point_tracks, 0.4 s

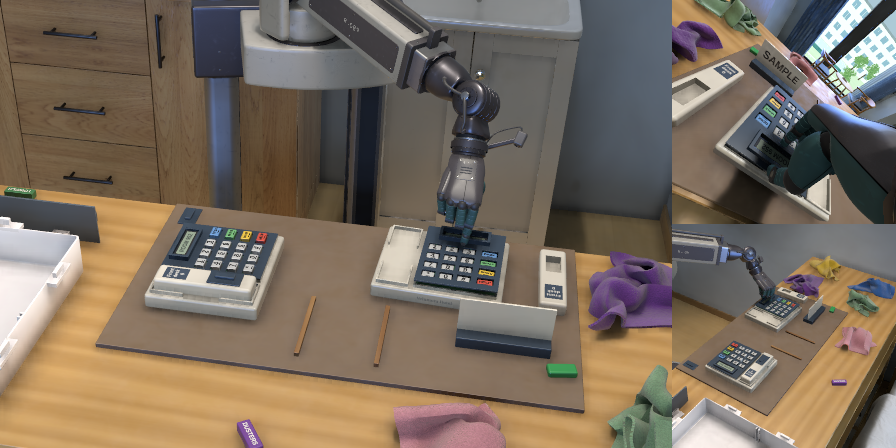R 230 15 1755, -3 84 55, -22 53 -82, 13, tips 16 22 122, 15 67 123, 7 33 70, -8 29 64, -17 31 57. Base. Camera 1025, 3 -84 -54
0: (472.2, 172.7, 1.689)
1: (465.9, 226.3, 1.768)
2: (463.8, 236.2, 1.741)
3: (0.016, 0.022, 0.122)
4: (0.015, 0.067, 0.123)
5: (0.007, 0.033, 0.070)
6: (-0.008, 0.029, 0.064)
7: (-0.017, 0.031, 0.057)
base: (0.000, 0.000, 0.000)

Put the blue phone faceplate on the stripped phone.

0: (471.9, 174.8, 1.691)
1: (465.2, 230.2, 1.765)
2: (463.9, 236.3, 1.748)
3: (0.018, 0.042, 0.117)
4: (0.017, 0.051, 0.119)
5: (0.007, 0.032, 0.071)
6: (-0.008, 0.029, 0.063)
